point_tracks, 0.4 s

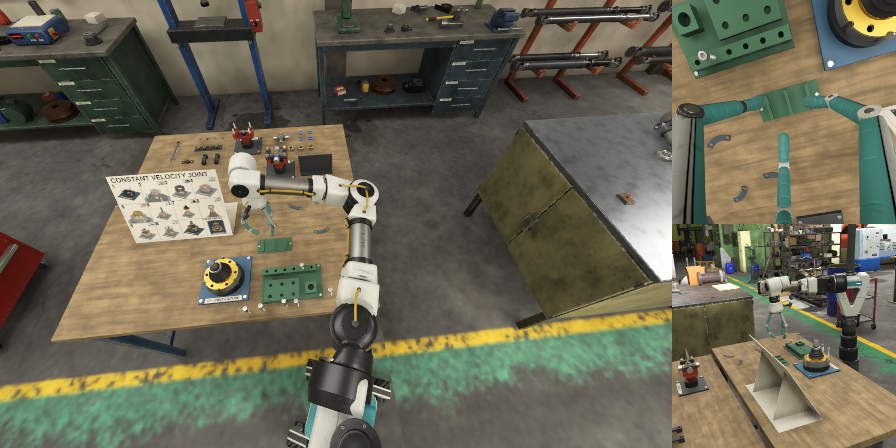R -270 21 983, 3 64 77, -76 -48 44, 54, tips 0 -34 199, 29 17 200, -29 17 199. Base. Head -76 56. Camera 987, 0 -55 -83
0: (257.2, 207.2, 0.891)
1: (271.8, 233.3, 0.966)
2: (259.4, 223.9, 0.999)
3: (0.000, -0.034, 0.199)
4: (0.029, 0.017, 0.200)
5: (-0.029, 0.017, 0.199)
base: (0.000, 0.000, 0.000)
head: (-1.325, 0.977)

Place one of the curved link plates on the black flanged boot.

0: (288.6, 206.2, 0.961)
1: (298.1, 232.8, 1.027)
2: (289.9, 221.8, 1.071)
4: (0.029, 0.017, 0.199)
